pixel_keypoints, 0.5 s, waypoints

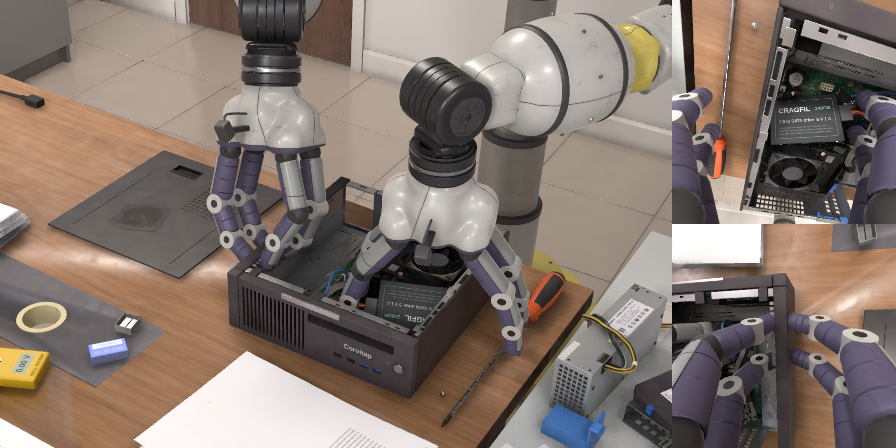R -97 36 1488, -3 98 20, -84 -13 52, 10, tips 29 -20 234, 29 16 232, -29 20 233, -29 -7 232. L 136 123 1434, 2 80 60, -96 -16 24, 202, tips 29 115 235, 29 -115 234, -29 -116 235, -29 116 234. Camera 930, 2 -84 -55

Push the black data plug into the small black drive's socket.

R432410499438535500427533497t501530485i500462479m500462480r500533481 L600528498522607499673653497t500500500i500500500m500500500r500500501
